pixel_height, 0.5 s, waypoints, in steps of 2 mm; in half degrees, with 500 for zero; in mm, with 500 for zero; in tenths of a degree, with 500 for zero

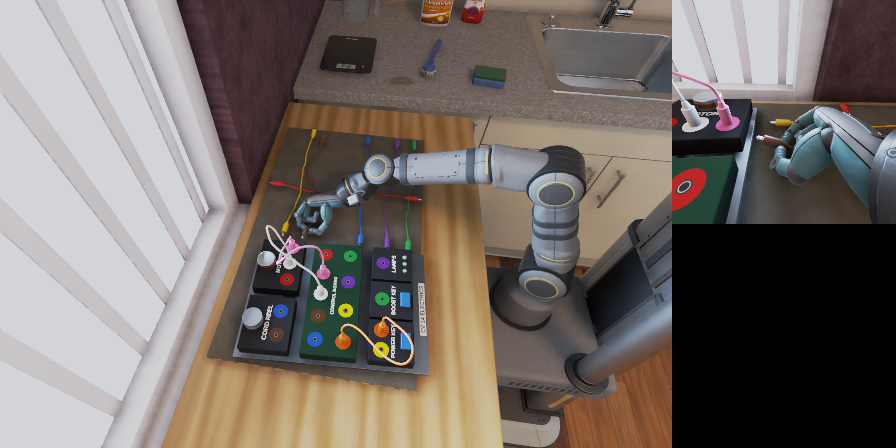R -67 707 522, -35 74 -57, -86 0 52, 0, tips 15 31 90, 15 49 91, 5 38 52. Base. Camera 1623, 0 79 61, 100 1 0

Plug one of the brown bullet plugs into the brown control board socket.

R307234454500500500500t501505497i500496498m500500500
